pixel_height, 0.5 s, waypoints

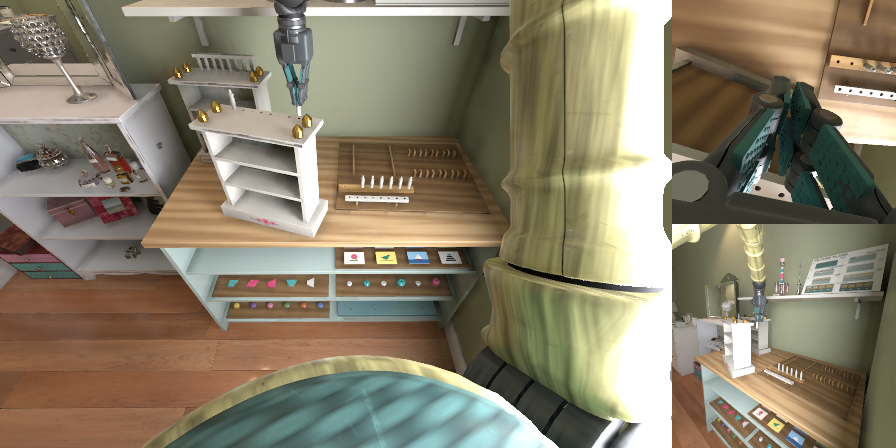R -99 291 751, 1 100 0, 98 -1 -20, 4. Base. Camera 614, 0 73 69, 100 0 0

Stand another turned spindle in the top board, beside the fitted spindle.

R255070390500509500496
